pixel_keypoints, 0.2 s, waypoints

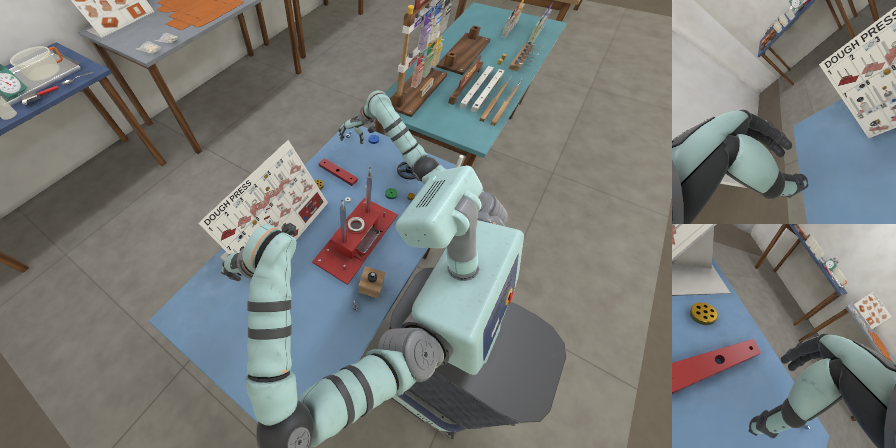R 64 -342 1275, 5 55 83, -94 -26 22, 70, tips 12 -2 104, 18 81 106, 3 81 105. L -194 116 698, 4 55 83, 97 17 -16, 33, tips 12 -17 104, 17 -62 105, 4 -62 105. Base. Camera 1019, -5 -55 -83

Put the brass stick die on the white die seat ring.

R513339499522379501504373498t500501500i500499500m500500500 L395537499424581499400573500t500500500i500500500m500499500 B500500500
